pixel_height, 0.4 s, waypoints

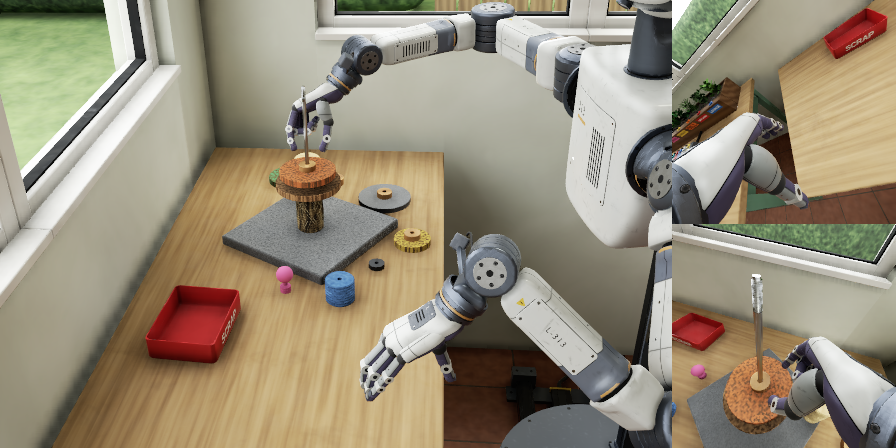R -83 752 1590, -7 89 -46, -99 0 15, 30, tips 15 16 124, 15 78 126, 6 44 74, -10 40 66, -21 39 60. L 80 796 896, 0 100 0, 100 0 10, 96, tips 15 12 123, 21 -106 124, 4 -106 125, -13 -107 122, -28 -104 102. Base. Camera 958, -2 51 86, 100 3 0

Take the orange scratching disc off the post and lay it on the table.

R306160184500499500490t500512500i500488500m500500499r500500500l500500500 L408377162 B500500500
